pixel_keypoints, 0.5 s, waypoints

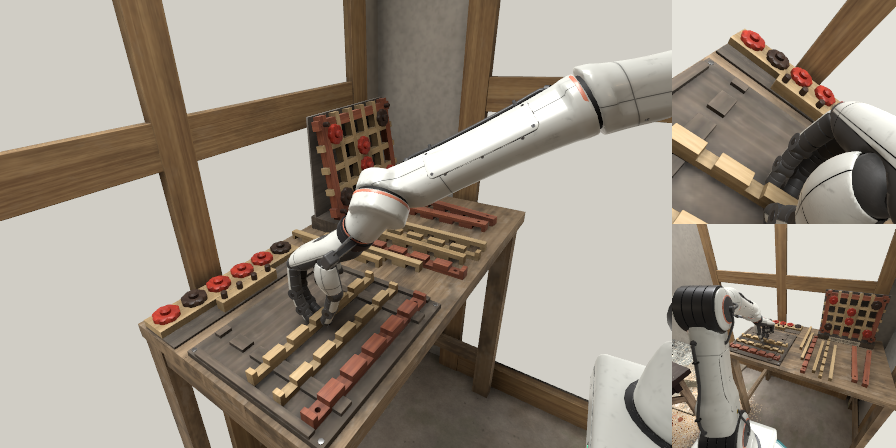R -32 174 747, 6 90 42, -78 -22 59, 12, tips 21 51 176, 34 84 178, 9 84 177, -15 61 79, -31 60 72. Base. Camera 524, -6 -90 -44

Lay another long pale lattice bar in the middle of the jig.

R480558497487638508479633498t503532488i497484494m499485493r500500500l501500500 B500500500
